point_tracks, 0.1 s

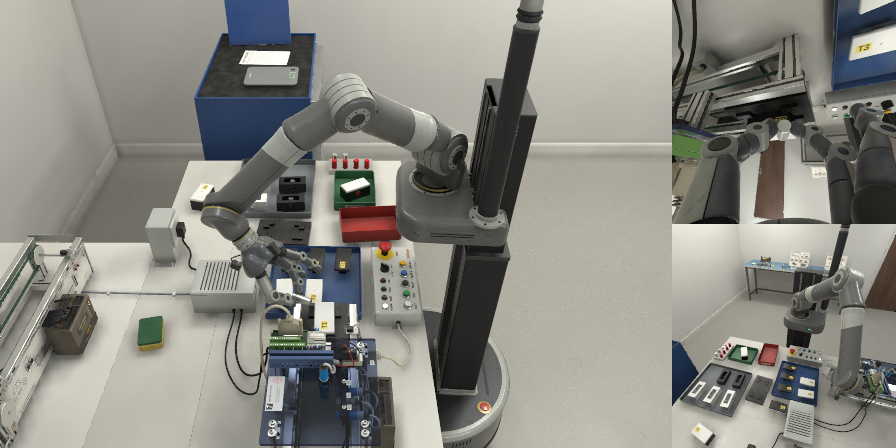R -108 177 1429, 59 74 32, 38 -60 71, 13, tips 0 -19 175, 30 95 176, 0 17 178, -30 95 176. Base. Camera 1256, 0 -77 -64
0: (262.2, 258.8, 1.390)
1: (289.3, 297.7, 1.417)
2: (295.0, 288.7, 1.440)
3: (0.000, -0.019, 0.175)
4: (0.030, 0.095, 0.176)
5: (0.000, 0.017, 0.178)
6: (-0.030, 0.095, 0.176)
base: (0.000, 0.000, 0.000)

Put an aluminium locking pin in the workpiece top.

0: (257.7, 269.7, 1.367)
1: (287.3, 306.8, 1.397)
2: (290.7, 301.2, 1.412)
3: (0.000, -0.007, 0.170)
5: (0.000, -0.002, 0.169)
6: (-0.030, 0.094, 0.176)
